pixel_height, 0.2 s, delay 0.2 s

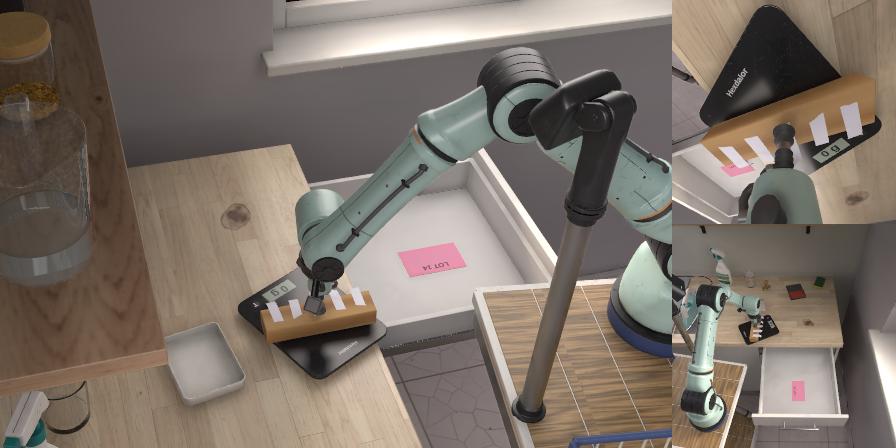R 14 1166 1098, 0 100 0, -99 0 -13, 0. Camera 1369, 2 66 75, 100 -4 0

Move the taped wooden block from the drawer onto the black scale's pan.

R318312196500500500540
